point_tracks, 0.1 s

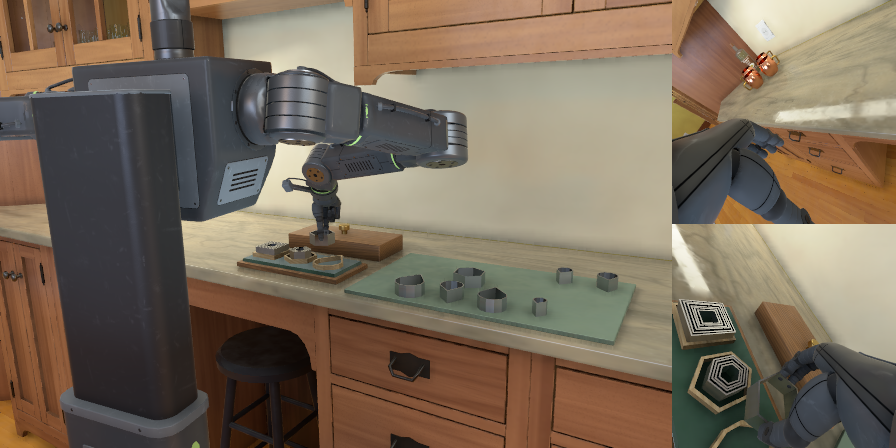R -34 21 1323, 3 97 22, 6 -22 97, 47, tips 12 10 104, 20 70 105, 5 70 105, -8 35 48, -18 34 43. L -641 -78 1352, 3 97 22, 33 20 -92, 81, tips 13 10 103, 18 -89 104, 3 -90 105, -11 -90 102, -24 -88 86. Base. Camera 403, -3 -97 -22
0: (319.1, 182.4, 1.297)
1: (319.8, 235.2, 1.290)
2: (322.1, 228.6, 1.356)
3: (0.012, 0.010, 0.104)
4: (0.020, 0.070, 0.105)
5: (0.005, 0.070, 0.105)
6: (-0.008, 0.035, 0.048)
7: (-0.018, 0.034, 0.043)
10: (67.0, 142.2, 1.325)
11: (71.7, 194.5, 1.306)
12: (76.1, 188.5, 1.398)
13: (0.013, 0.010, 0.103)
14: (0.018, -0.089, 0.104)
15: (0.003, -0.090, 0.105)
16: (-0.011, -0.090, 0.102)
17: (-0.024, -0.088, 0.086)
base: (0.000, 0.000, 0.000)

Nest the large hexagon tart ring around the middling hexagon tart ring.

0: (299.9, 183.7, 1.309)
1: (300.7, 235.3, 1.311)
2: (303.2, 230.0, 1.362)
3: (0.015, 0.034, 0.099)
4: (0.019, 0.056, 0.103)
5: (0.005, 0.057, 0.102)
6: (-0.008, 0.035, 0.047)
10: (66.9, 142.3, 1.325)
11: (71.6, 194.6, 1.306)
12: (76.0, 188.6, 1.398)
